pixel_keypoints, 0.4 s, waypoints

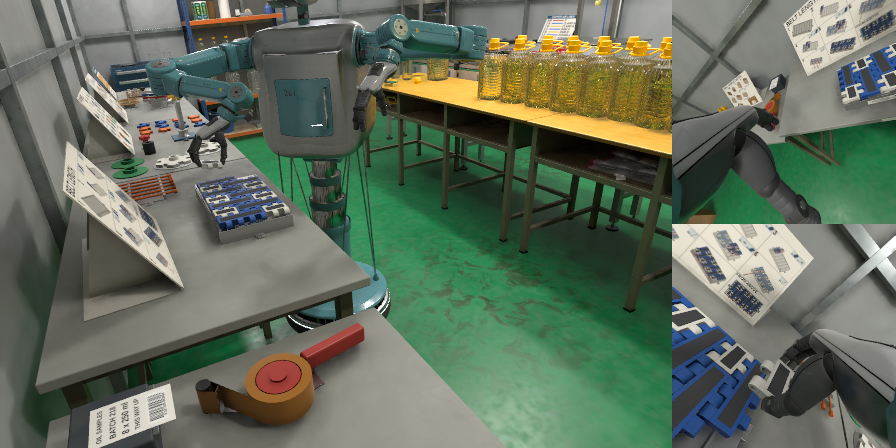R -389 -194 1405, -5 93 37, -90 12 -42, 55, tips 15 12 124, 21 81 125, 4 82 125. L 90 -256 1127, 8 90 43, 50 -41 76, 96, tips 15 26 116, 21 -120 116, 4 -119 117. Base. Camera 1365, -8 -90 -43

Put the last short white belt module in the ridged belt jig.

R372347500385404498365406502t501510499i500494499m500496499 L533271500545337500524354500t500500500i500500500m500500500 B457577494
